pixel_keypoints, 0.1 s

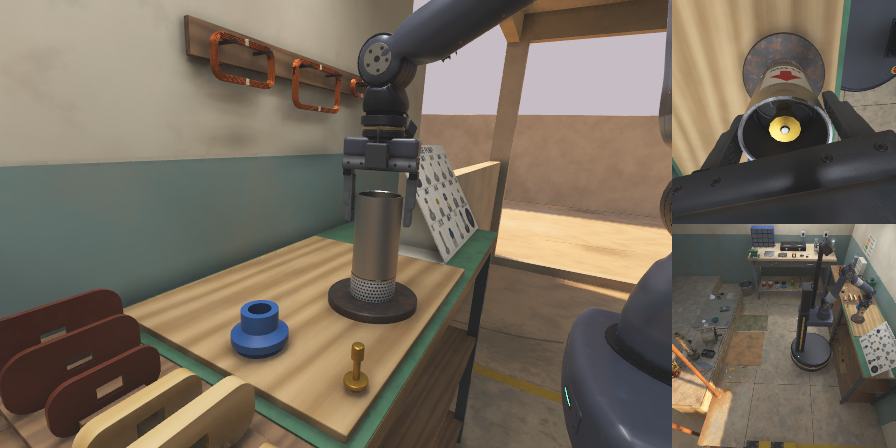R 67 -13 549, -3 97 25, 95 11 -30, 83. Base. Camera 281, 4 -97 -25

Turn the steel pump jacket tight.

R547370500510480498573490504 B500500500
